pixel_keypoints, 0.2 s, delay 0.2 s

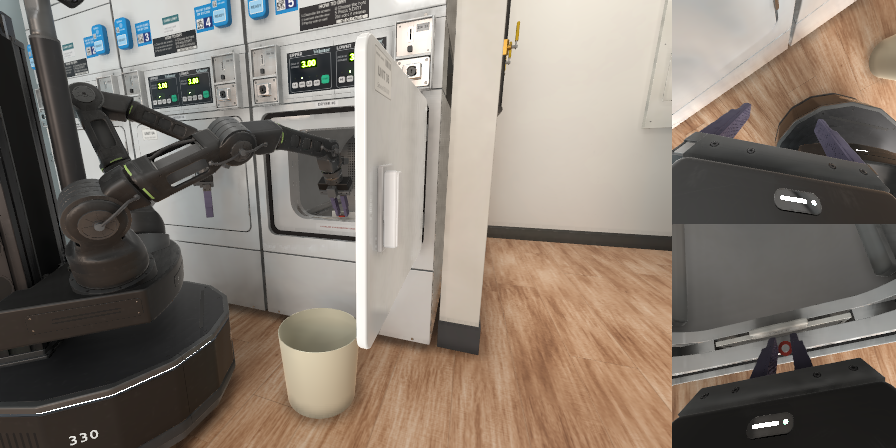R 23 -45 1150, 21 74 64, 92 7 -38, 23. L -479 -47 1172, 2 98 22, 38 19 -91, 110. Camera 685, -2 -98 -22

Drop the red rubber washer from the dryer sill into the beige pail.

R491437429493482426502483428 L370433499374484500374476500
